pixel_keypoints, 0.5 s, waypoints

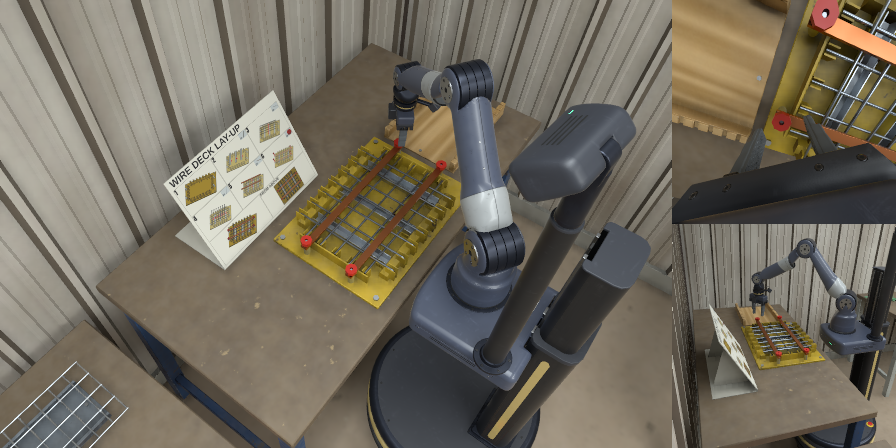R 195 -268 1752, 0 58 82, 0 82 -58, 56. Base. Camera 2220, 0 -58 -81

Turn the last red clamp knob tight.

R580311434574342441576374436 B500500500
